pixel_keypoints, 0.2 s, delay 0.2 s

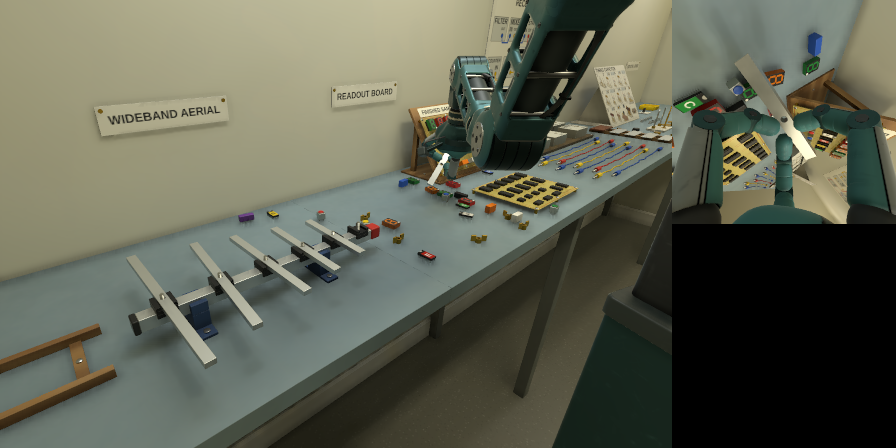R 277 -152 945, 4 38 92, 5 -92 38, 15, tips 0 -14 133, 17 10 136, -12 7 133. Base. Camera 368, 0 -90 -44

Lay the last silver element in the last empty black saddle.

R597365468582417470586409465t500501499i489493492m505497496 B500500500
